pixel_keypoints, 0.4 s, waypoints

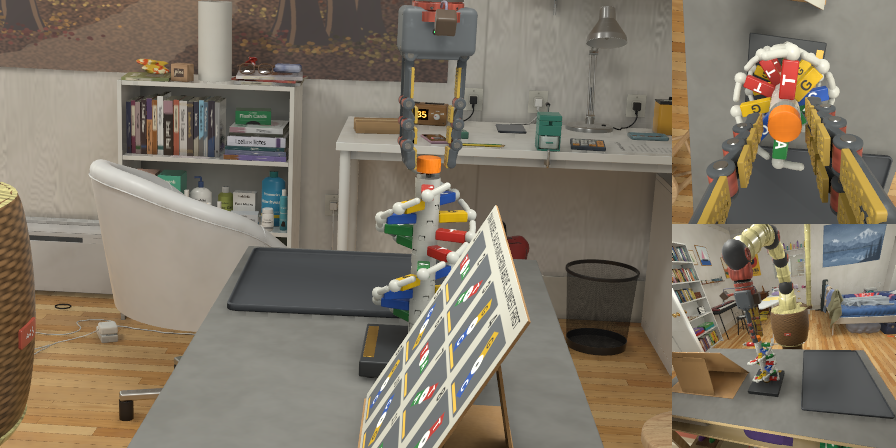R 119 -93 1416, -3 97 23, -100 -2 -8, 39. Camera 527, 3 -97 -24

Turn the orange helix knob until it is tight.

R598246500606385513579392486
